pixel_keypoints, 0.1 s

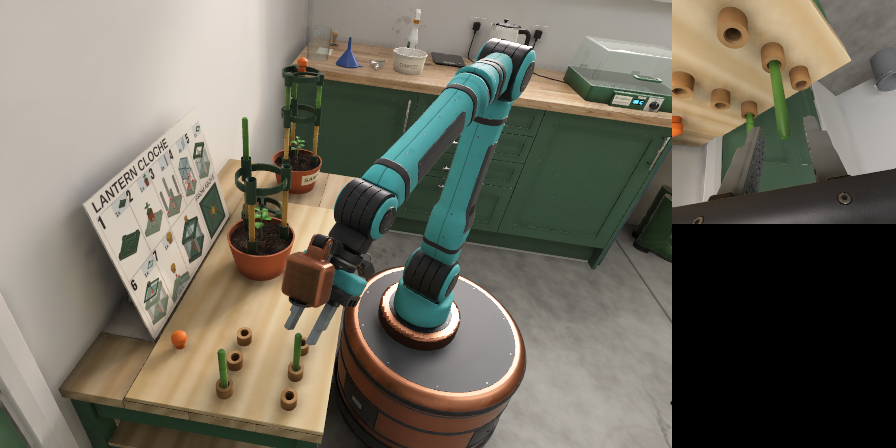R -55 174 698, -46 89 2, 79 42 -44, 36. Camera 675, 10 -81 -58

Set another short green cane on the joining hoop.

R493576501447658500473687500
